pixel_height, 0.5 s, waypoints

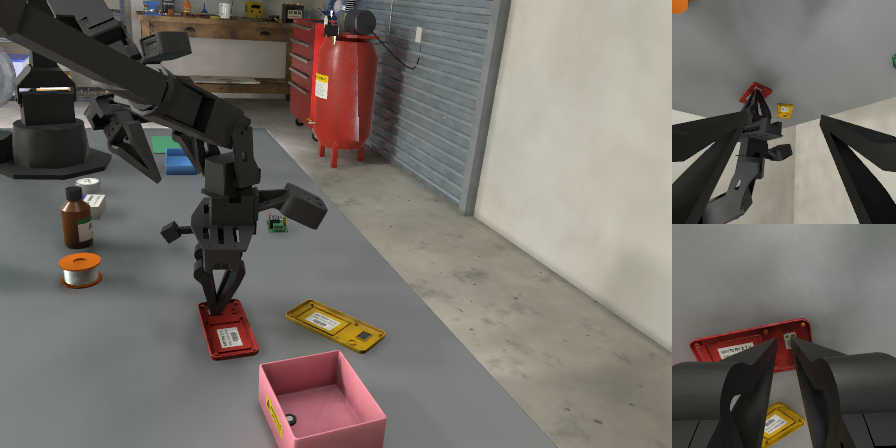R -109 338 571, -2 100 -1, -21 1 98, 12. L -187 223 708, 56 72 -41, 58 2 82, 66. Camera 355, 3 37 93, 100 -7 0

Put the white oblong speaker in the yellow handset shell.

R217295022502502499500 L177166132
